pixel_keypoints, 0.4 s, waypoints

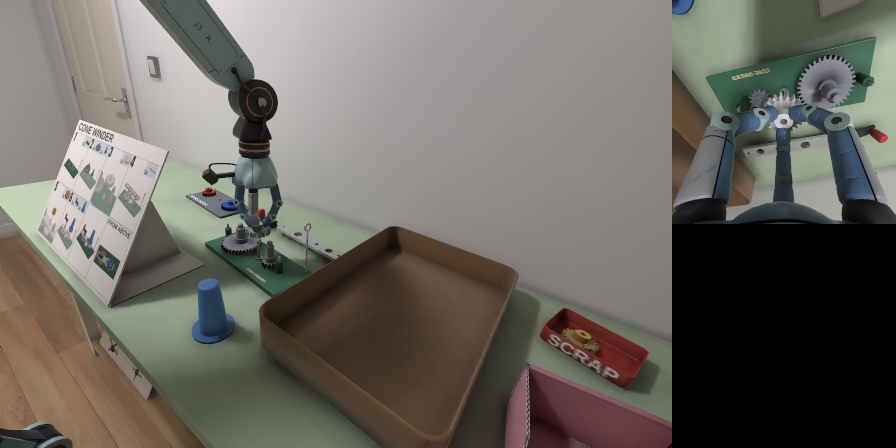R -173 -3 666, -8 90 43, -10 -43 90, 16, tips 0 -16 145, 14 7 145, -15 8 145. Base. Camera 403, 8 -90 -43

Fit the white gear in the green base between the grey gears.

R419425509420506518421501497t500508496i492497496m509493494 B500500500
